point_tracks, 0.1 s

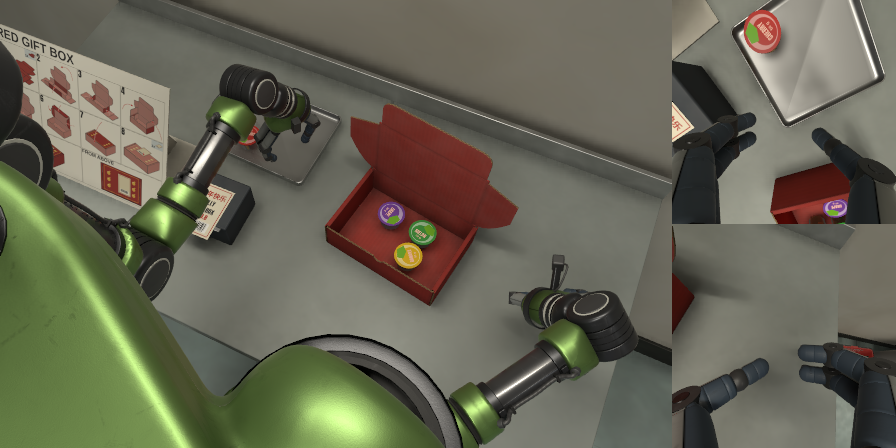R 383 129 1075, 37 -3 93, 93 5 -37, 28, tips 0 -23 129, 12 22 130, -12 22 130. L -97 -160 1237, -7 41 91, 88 -40 25, 61, tips 0 40 145, 12 -38 147, -12 -38 147. Base. Camera 1147, -2 -45 -89
0: (550.0, 307.5, 0.964)
1: (538.9, 295.2, 1.084)
2: (567.8, 297.8, 1.067)
3: (0.000, -0.023, 0.129)
4: (0.012, 0.022, 0.130)
5: (-0.012, 0.022, 0.130)
10: (286.6, 109.2, 1.128)
11: (304.5, 136.2, 1.247)
12: (268.7, 151.1, 1.227)
13: (0.000, 0.040, 0.145)
14: (0.012, -0.038, 0.147)
15: (-0.012, -0.038, 0.147)
base: (0.000, 0.000, 0.000)

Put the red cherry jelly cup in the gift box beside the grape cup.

0: (550.1, 307.4, 0.964)
1: (539.0, 295.2, 1.084)
2: (567.8, 297.8, 1.067)
10: (263.7, 93.5, 1.160)
11: (280.5, 123.3, 1.279)
12: (247.4, 140.2, 1.251)
13: (0.000, 0.039, 0.145)
14: (0.012, -0.039, 0.147)
